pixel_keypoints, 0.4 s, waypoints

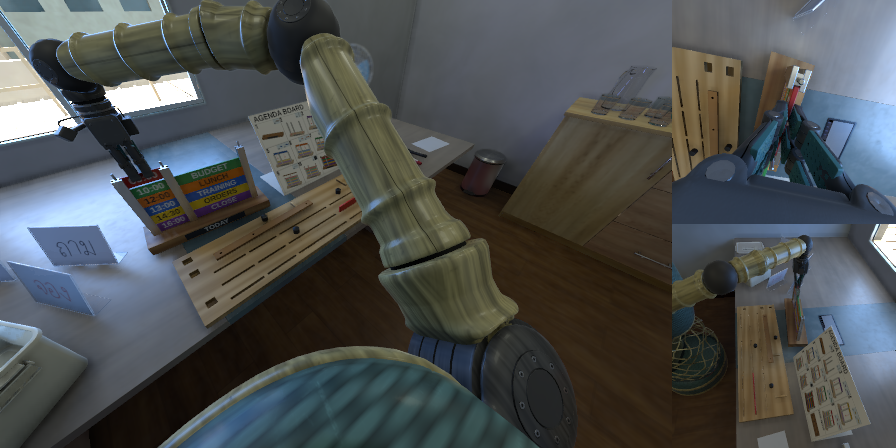R -523 -139 596, 1 72 69, -61 -55 57, 5. Camera 545, 0 -72 -69

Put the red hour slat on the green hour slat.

R272353500305427492304417509
